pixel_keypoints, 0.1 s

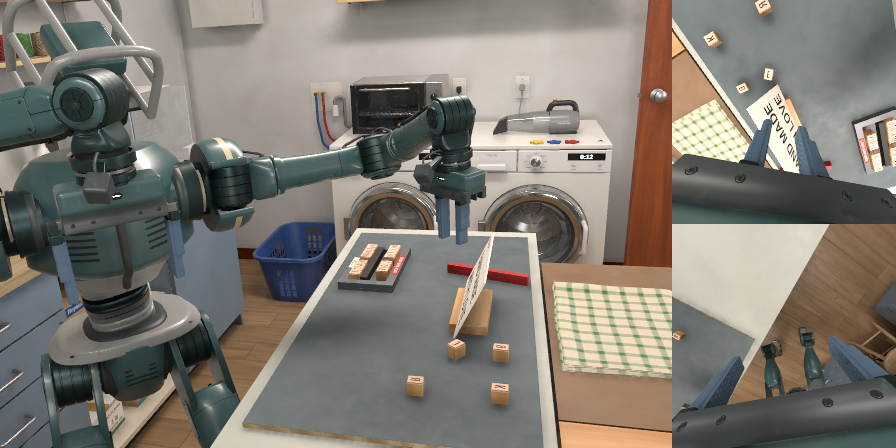R -246 64 723, 7 94 33, -88 21 -43, 110. L 203 17 1073, 9 93 35, -58 -24 78, 31. Base. Camera 1456, -7 -94 -33

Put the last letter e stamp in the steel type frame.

R273433501 L614414500 B533475506
